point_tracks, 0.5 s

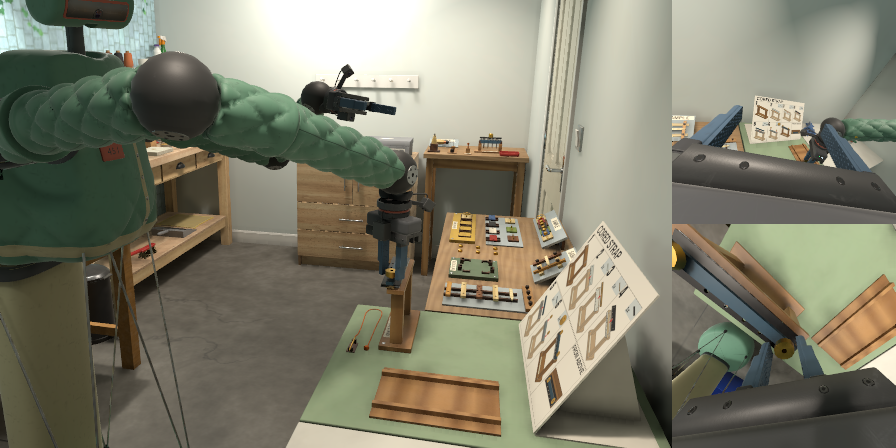R 116 98 1218, -1 96 27, 67 21 -71, 34. L 101 -287 1453, 73 26 -63, -66 5 -75, 110. Base. Camera 597, 1 -96 -27
0: (392.8, 214.2, 1.185)
1: (381.3, 266.7, 1.237)
2: (400.6, 273.6, 1.198)
10: (340.1, 101.0, 1.528)
11: (359.4, 104.4, 1.404)
12: (391.4, 109.7, 1.502)
base: (0.000, 0.000, 0.000)

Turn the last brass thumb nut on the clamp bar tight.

0: (392.8, 214.6, 1.185)
1: (378.5, 271.6, 1.210)
2: (403.0, 269.4, 1.224)
10: (340.0, 101.1, 1.529)
11: (359.3, 104.5, 1.404)
12: (391.3, 109.7, 1.502)
